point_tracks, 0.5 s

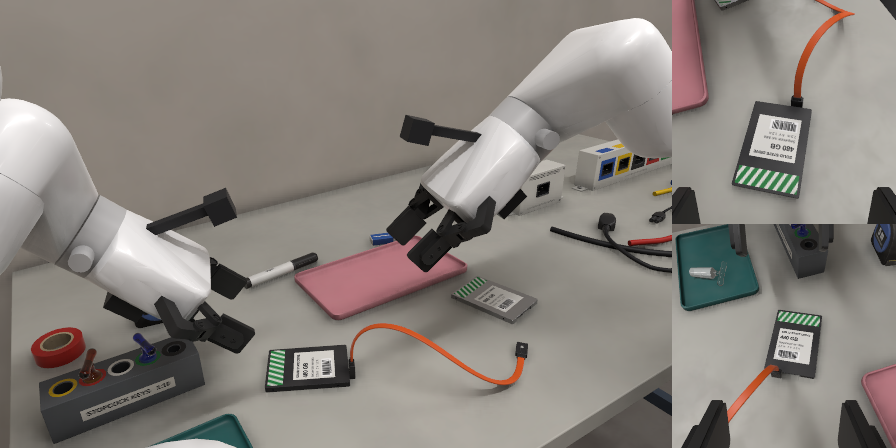R 92 16 583, -68 72 13, -22 -37 90, 62. L -111 93 562, 74 50 45, 23 43 -87, 89. Camera 427, -5 -91 -42
0: (492.8, 158.8, 0.568)
1: (430.3, 252.0, 0.546)
2: (403.8, 223.4, 0.620)
10: (132.2, 256.5, 0.508)
11: (236.6, 340.0, 0.514)
12: (230.5, 281.8, 0.609)

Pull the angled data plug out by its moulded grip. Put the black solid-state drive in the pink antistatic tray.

0: (443.3, 231.0, 0.548)
1: (372.0, 327.1, 0.545)
2: (363.9, 286.2, 0.619)
10: (181.5, 276.5, 0.571)
11: (260.7, 366.1, 0.562)
12: (266.6, 309.0, 0.661)
